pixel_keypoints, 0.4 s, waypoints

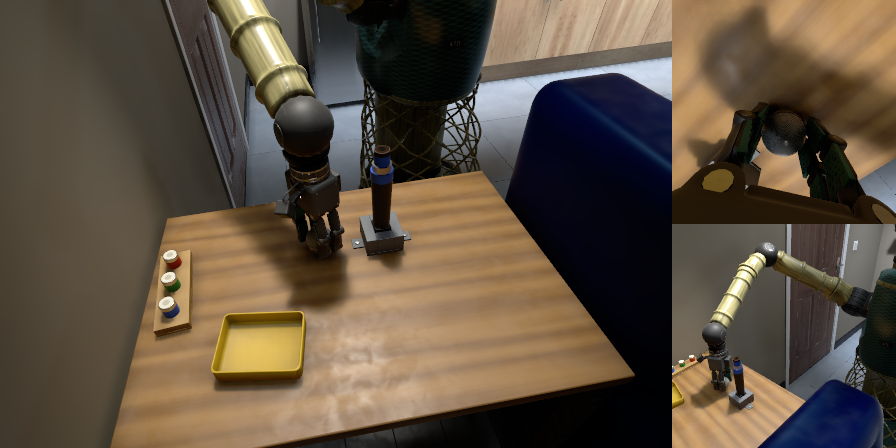R -31 25 725, 7 72 69, -63 -50 59, 50. Camera 546, -7 -73 -68

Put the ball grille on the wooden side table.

R476442500496536495470501505
